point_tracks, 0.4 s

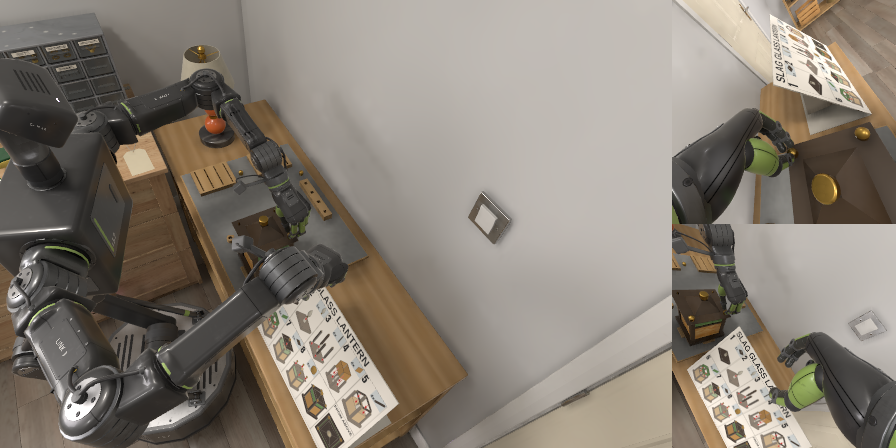R -43 116 794, -8 61 79, 51 -66 56, 41, tips 15 19 124, 24 75 126, 6 75 125, -10 41 66, -22 39 59. L -126 20 1137, -7 61 79, -71 -59 40, 6, tips 15 -36 125, 24 -56 125, 6 -56 125, -10 -40 65, -21 -39 59. Base. Camera 1130, 8 -62 -78
0: (315.7, 248.1, 0.700)
1: (304.2, 294.6, 0.777)
2: (321.1, 271.4, 0.811)
3: (0.015, 0.019, 0.124)
4: (0.024, 0.075, 0.126)
5: (0.006, 0.075, 0.125)
6: (-0.010, 0.041, 0.066)
7: (-0.022, 0.039, 0.059)
10: (288.7, 202.0, 1.043)
11: (286.5, 227.6, 1.142)
12: (292.6, 233.1, 1.132)
13: (0.015, -0.036, 0.125)
14: (0.024, -0.056, 0.125)
15: (0.006, -0.056, 0.125)
16: (-0.010, -0.040, 0.065)
17: (-0.021, -0.039, 0.059)
base: (0.000, 0.000, 0.000)

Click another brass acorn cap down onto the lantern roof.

0: (315.7, 248.2, 0.700)
1: (304.2, 294.7, 0.777)
2: (321.2, 271.4, 0.811)
3: (0.014, 0.019, 0.124)
7: (-0.021, 0.039, 0.058)
10: (288.3, 202.4, 1.042)
11: (286.3, 228.0, 1.141)
12: (292.1, 233.2, 1.131)
13: (0.015, -0.037, 0.124)
15: (0.007, -0.057, 0.125)
16: (-0.010, -0.040, 0.066)
